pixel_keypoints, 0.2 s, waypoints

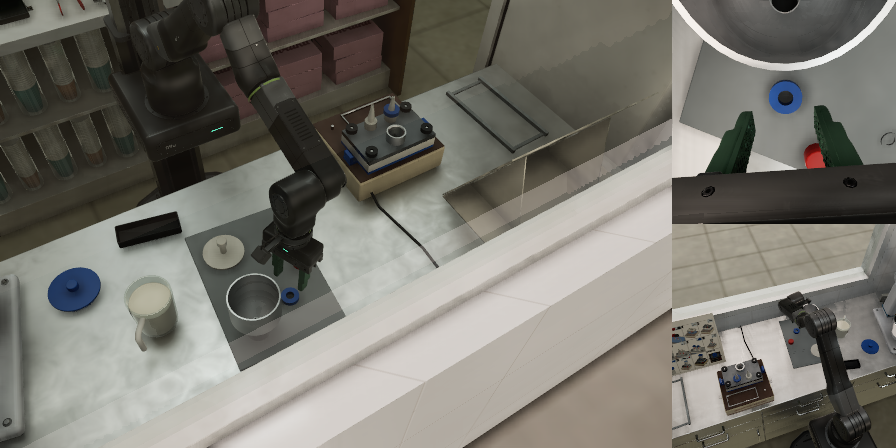R -91 105 1184, -10 67 73, -83 -46 31, 49. Base. Camera 1099, 3 -60 -80

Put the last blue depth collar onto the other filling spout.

R456521502468592501440567501 B500500500
